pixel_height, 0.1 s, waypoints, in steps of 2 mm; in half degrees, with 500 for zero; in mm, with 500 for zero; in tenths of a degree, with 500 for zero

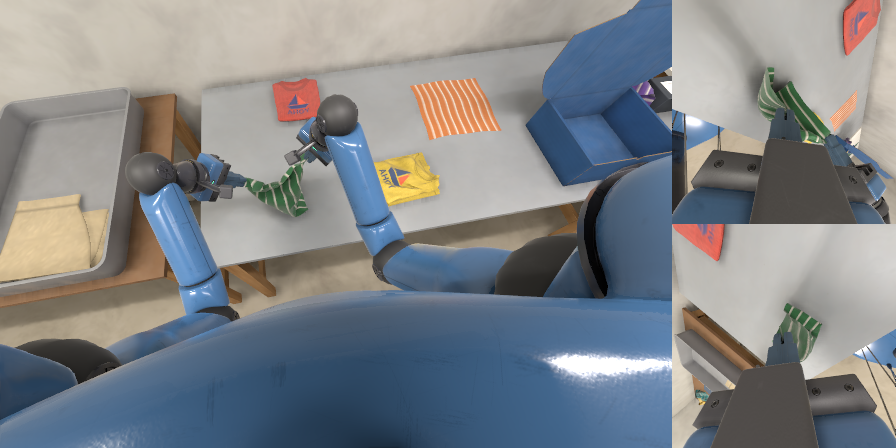R -66 581 449, -31 90 30, 73 43 -53, 2. L -248 588 379, 36 81 46, 49 -59 65, 2. Base. Camera 1594, 0 92 40, 100 0 0

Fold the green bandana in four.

R312142518504517506501 L232165518499481499502 B500500500
